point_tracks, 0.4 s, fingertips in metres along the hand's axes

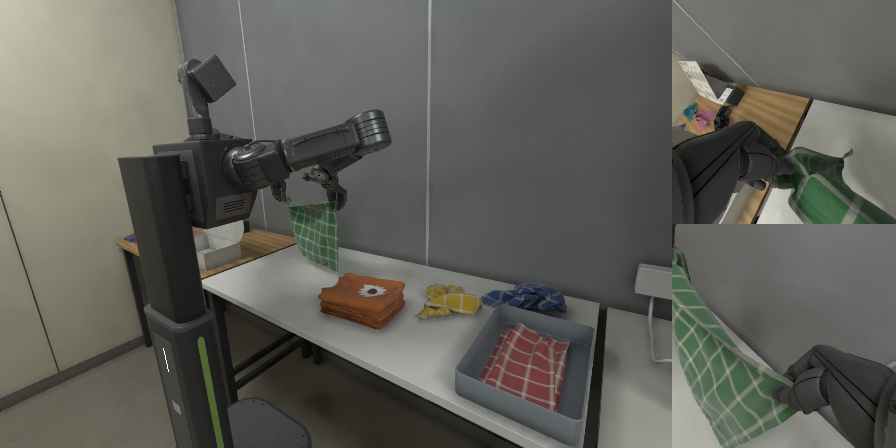R -9 -63 1241, -2 92 39, 49 -33 80, 0, tips 14 38 104, 18 45 106, 4 39 106, -11 39 102, -23 40 92. L -241 -116 1500, 23 97 -2, 33 -10 -94, 0, tips 14 -42 104, 17 -48 107, 3 -37 105, -11 -38 102, -23 -40 91. Base. Camera 547, -6 -97 -25
0: (333.1, 176.2, 1.194)
1: (331.3, 207.3, 1.233)
2: (333.9, 205.8, 1.249)
3 thumb: (0.014, 0.038, 0.104)
4 index: (0.018, 0.045, 0.106)
5 middle: (0.004, 0.039, 0.106)
6 ring: (-0.011, 0.039, 0.102)
7 little: (-0.023, 0.040, 0.092)
10: (277.5, 173.3, 1.503)
11: (283.8, 197.8, 1.491)
12: (283.0, 198.6, 1.510)
13 thumb: (0.014, -0.042, 0.104)
14 index: (0.017, -0.048, 0.107)
15 middle: (0.003, -0.037, 0.105)
16 ring: (-0.011, -0.038, 0.102)
17 little: (-0.023, -0.040, 0.091)
base: (0.000, 0.000, 0.000)

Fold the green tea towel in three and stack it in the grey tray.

0: (332.9, 176.6, 1.192)
1: (331.0, 207.7, 1.231)
2: (333.6, 206.2, 1.247)
3 thumb: (0.017, 0.066, 0.088)
4 index: (0.016, 0.025, 0.097)
5 middle: (0.004, 0.030, 0.101)
7 little: (-0.023, 0.041, 0.092)
10: (281.8, 172.9, 1.510)
11: (284.5, 197.7, 1.492)
12: (283.1, 198.5, 1.509)
13 thumb: (0.017, -0.070, 0.088)
14 index: (0.016, -0.027, 0.098)
15 middle: (0.005, -0.029, 0.100)
17 little: (-0.023, -0.040, 0.092)
